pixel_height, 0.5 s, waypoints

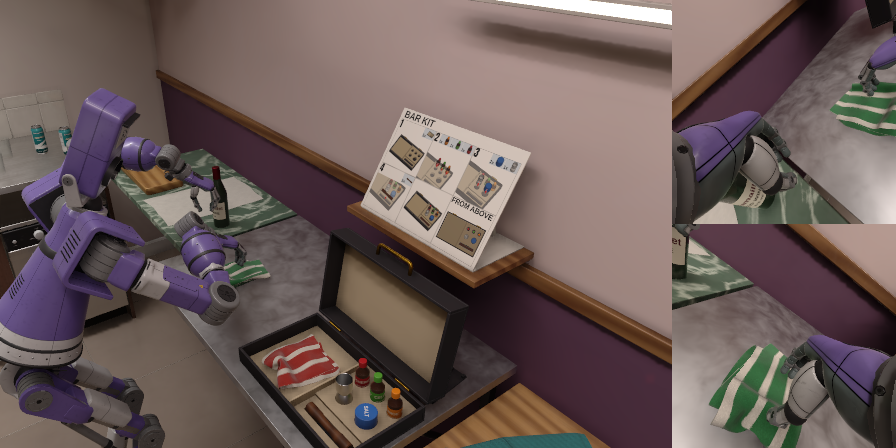R -355 1016 1572, 5 100 4, 81 -6 59, 54, tips 15 12 124, 21 81 125, 4 81 125, -13 82 121. L -464 927 1803, 0 100 0, -98 0 -19, 24, tips 15 -27 124, 21 -66 125, 4 -66 125, -13 -67 122. Base. Camera 1077, 0 48 88, 100 0 0

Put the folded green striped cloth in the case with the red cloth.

R222263062499500500499t500500500i500500500m500500500r500500500 L205207150500500500501t500500500i500500500m500499500r500500500 B500500500
